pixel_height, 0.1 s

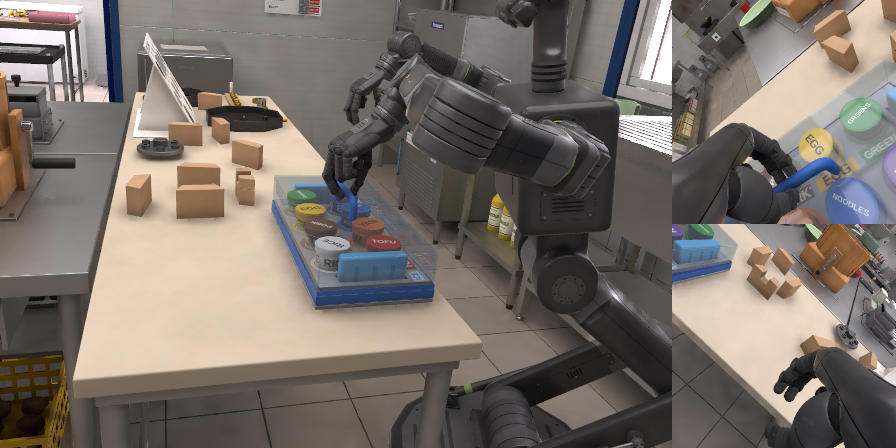R 100 317 1537, 0 100 0, -90 0 -43, 31, tips 15 24 124, 24 70 125, 6 70 125, -10 40 66, -21 39 60. L 45 333 1003, 0 100 -1, 96 0 26, 9, tips 15 -35 124, 24 -59 125, 7 -59 125, -10 -41 63, -21 -39 57. Base. Camera 457, 3 37 93, 100 -8 0

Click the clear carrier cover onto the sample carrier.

R363120139500500500501t500500500i500500500m500500500r499500500l501499500 L345187127500500500491t503476490i498511495m499512494r500500497l501500498 B500500500
